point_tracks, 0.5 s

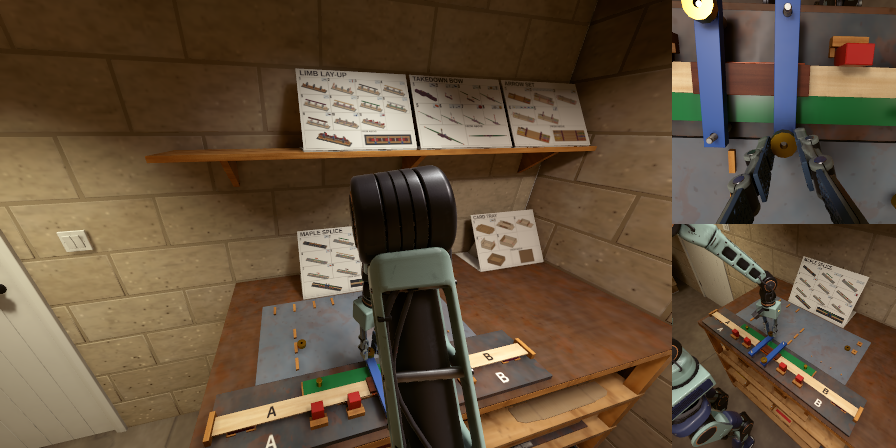R 100 371 667, 0 92 39, -87 19 -46, 27. Base. Camera 691, 0 -92 -39
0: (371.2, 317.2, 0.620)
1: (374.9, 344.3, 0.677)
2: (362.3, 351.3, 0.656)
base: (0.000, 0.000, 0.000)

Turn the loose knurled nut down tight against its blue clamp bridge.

0: (371.2, 317.6, 0.619)
1: (374.7, 351.1, 0.657)
2: (363.4, 345.6, 0.673)
